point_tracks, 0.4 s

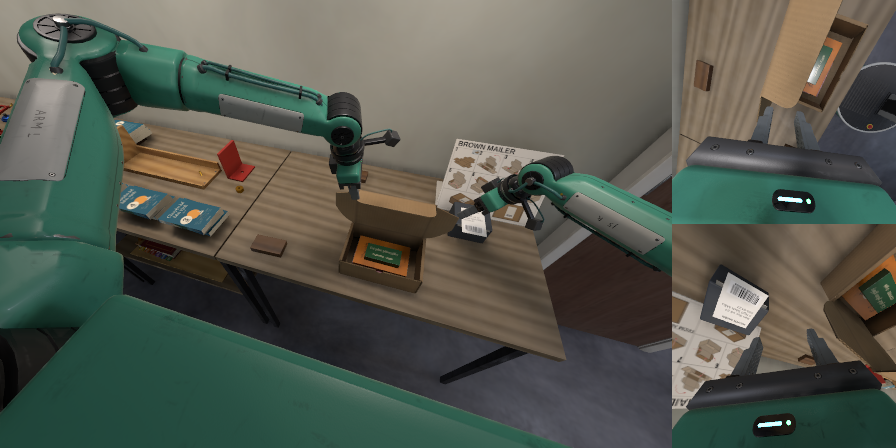R 394 -41 707, -22 29 93, -86 39 -32, 66. L 50 -90 621, 19 47 86, -10 88 -46, 32. Base. Camera 709, 0 -64 -77
0: (506.9, 191.9, 0.596)
1: (480.6, 203.6, 0.721)
2: (460.4, 214.5, 0.693)
10: (348.0, 154.1, 0.517)
11: (354.0, 196.1, 0.609)
12: (355.3, 179.4, 0.633)
base: (0.000, 0.000, 0.000)

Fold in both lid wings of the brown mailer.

0: (507.1, 192.1, 0.596)
1: (480.7, 203.7, 0.721)
2: (460.5, 214.6, 0.693)
10: (321.2, 139.7, 0.588)
11: (337.8, 182.0, 0.666)
12: (333.5, 163.7, 0.707)
